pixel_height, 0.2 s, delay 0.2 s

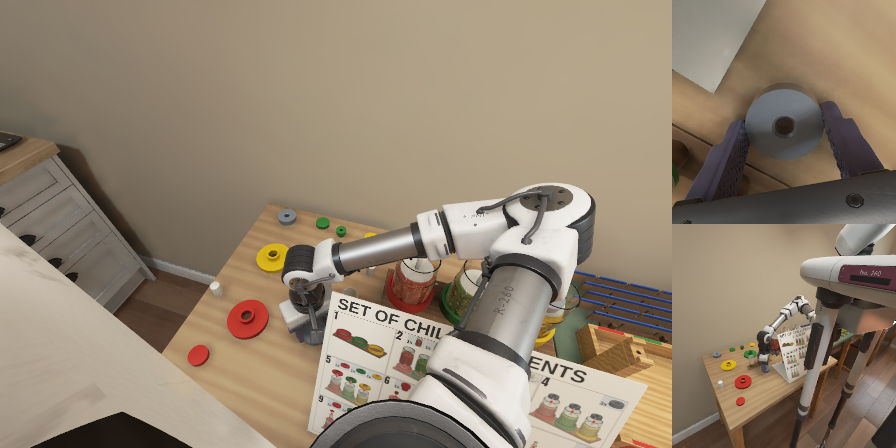R -50 645 283, 4 100 -6, -88 0 -48, 56. Base. Camera 671, 0 73 69, 100 0 0

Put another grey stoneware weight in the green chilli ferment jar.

R307307098500497500490 B500500500
